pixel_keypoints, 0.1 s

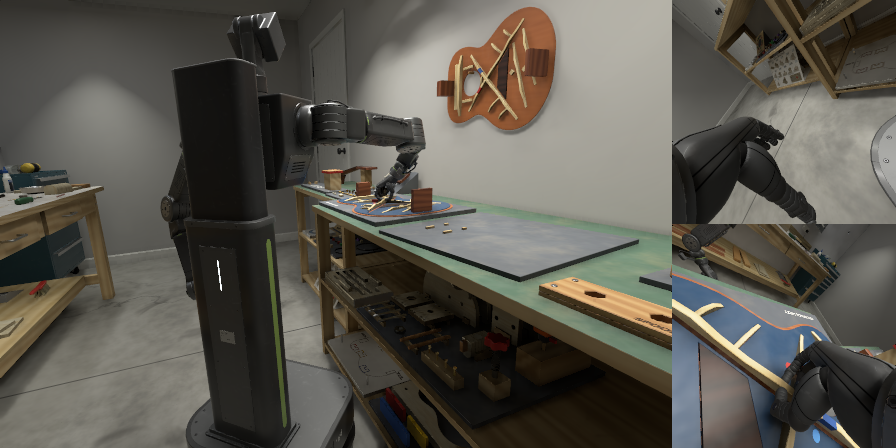R 203 -94 1419, 4 98 19, -89 -5 46, 0, tips 14 29 90, 15 47 91, 6 37 55, -8 35 49, -18 34 45. L -420 354 1269, 3 96 29, -19 29 -94, 81, tips 13 10 103, 18 -89 104, 3 -90 105, -11 -90 102, -24 -88 86. Base. Camera 1035, -5 -98 -22

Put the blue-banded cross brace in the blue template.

R546425501548467503546467499t501503499i501496498m500500500r500500500l501500501 L384595500
